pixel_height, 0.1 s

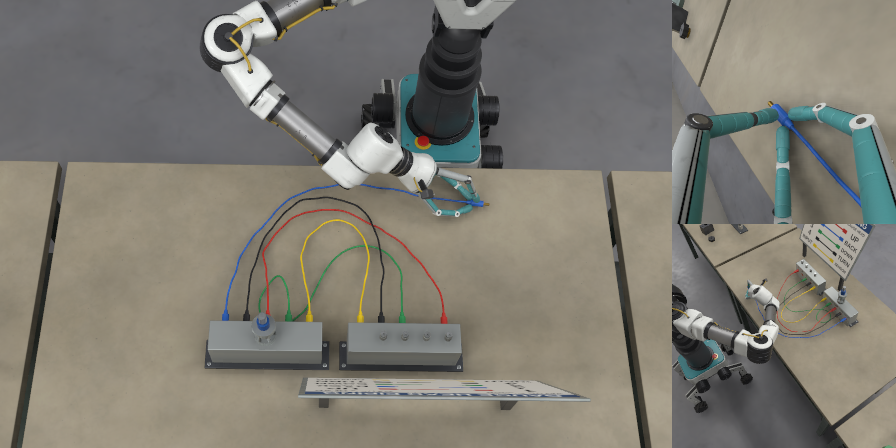R 327 1689 863, 77 63 -9, -63 78 7, 14, tips 0 -14 199, 12 5 199, -11 5 199. Base. Camera 1703, 2 90 43, 100 -2 0

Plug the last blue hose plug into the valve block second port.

R469200011500500500491t500505500i495499500m504500500 B500500500
